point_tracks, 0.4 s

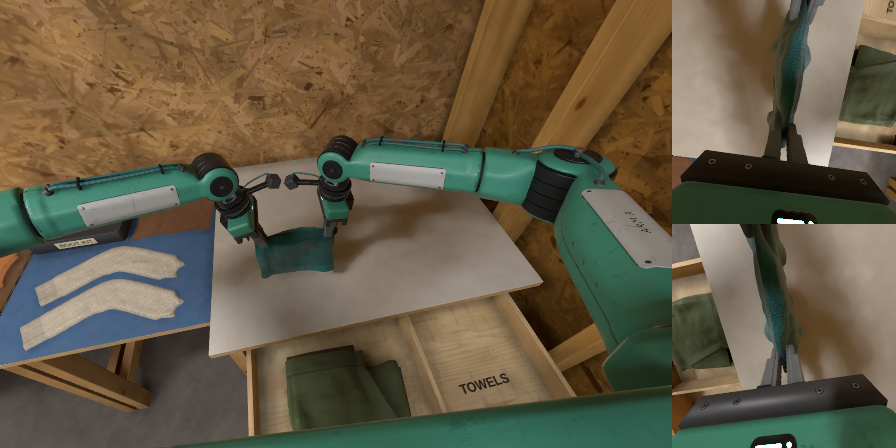R -21 13 736, -13 67 73, -22 -74 64, 8. L -173 39 710, 24 60 76, 21 73 -65, 8. Base. Head -6 49. Camera 867, 0 -65 -76
0: (332.5, 191.8, 0.648)
1: (327.6, 232.9, 0.727)
2: (325.3, 224.2, 0.745)
10: (237.0, 206.7, 0.619)
11: (262.2, 244.0, 0.701)
12: (261.6, 234.8, 0.719)
base: (0.000, 0.000, 0.000)
head: (-0.101, 0.852)

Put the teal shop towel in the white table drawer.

0: (333.4, 192.0, 0.648)
1: (328.3, 232.4, 0.727)
2: (326.3, 224.9, 0.743)
10: (237.0, 206.9, 0.618)
11: (261.9, 243.8, 0.701)
12: (261.4, 235.7, 0.717)
base: (-0.023, 0.008, -0.134)
